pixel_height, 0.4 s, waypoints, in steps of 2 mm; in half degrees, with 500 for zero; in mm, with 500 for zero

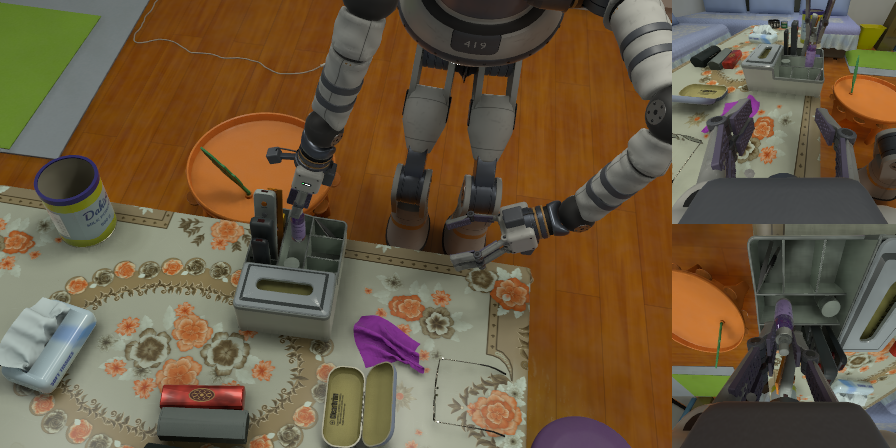R -77 1062 866, -25 97 4, -15 0 -99, 20. L 235 1077 784, -93 37 -2, -2 0 100, 80. Camera 1654, 0 79 61, 100 0 0

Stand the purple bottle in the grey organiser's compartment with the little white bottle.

R298217275500500500480 L455241289500500500500
